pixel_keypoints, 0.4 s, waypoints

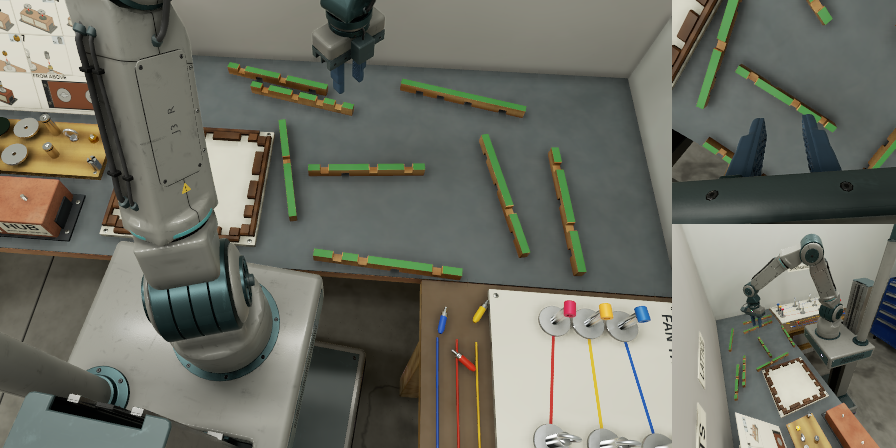R 21 -250 886, 1 46 89, 78 -56 27, 32. Base. Camera 1762, -2 -46 -89

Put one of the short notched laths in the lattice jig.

R474200669473285648483258653 B500500500
